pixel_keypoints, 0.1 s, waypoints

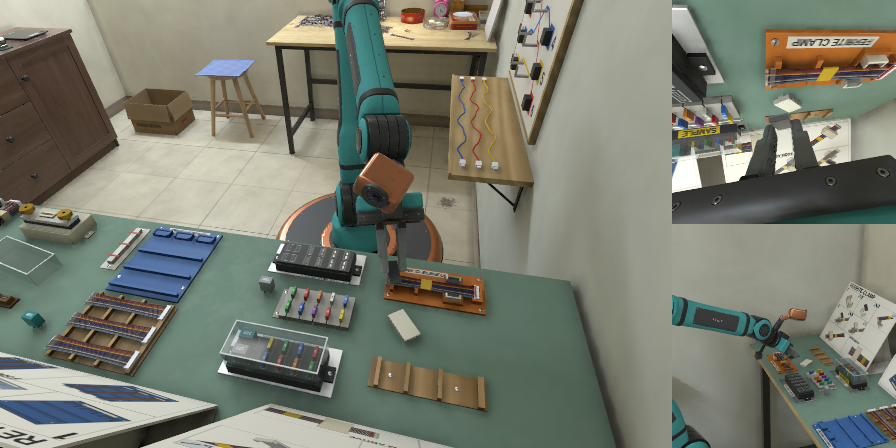R 98 71 653, 6 99 -12, 100 -6 1, 19. Camera 560, -4 -75 -66

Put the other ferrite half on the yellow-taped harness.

R566458500563560498575560496
